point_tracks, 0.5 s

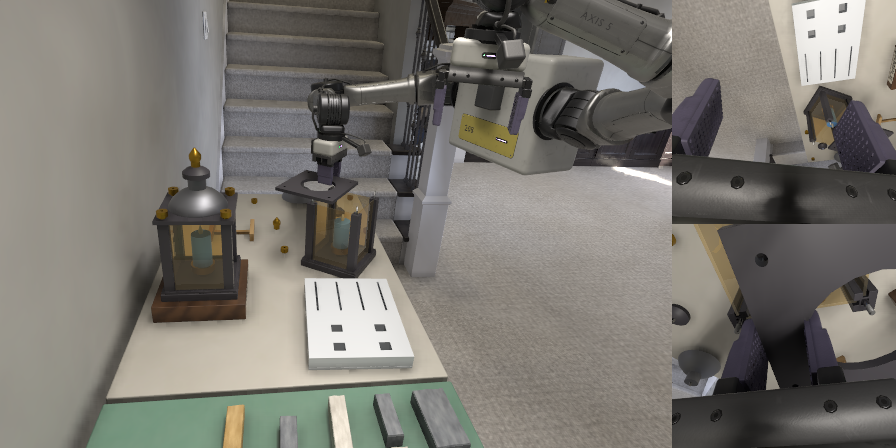R -18 -121 1127, -6 90 44, -43 37 -82, 32. L 198 -149 621, -6 90 43, -96 -17 21, 94. Base. Camera 603, 7 -90 -43
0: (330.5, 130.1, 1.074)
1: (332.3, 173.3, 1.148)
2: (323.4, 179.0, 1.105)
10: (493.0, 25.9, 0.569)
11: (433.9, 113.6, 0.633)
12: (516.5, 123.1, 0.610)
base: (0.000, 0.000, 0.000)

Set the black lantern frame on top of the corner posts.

0: (339.1, 130.4, 1.082)
1: (339.5, 174.0, 1.151)
2: (332.3, 178.6, 1.115)
10: (493.0, 25.8, 0.569)
11: (433.9, 113.6, 0.633)
12: (516.5, 123.0, 0.609)
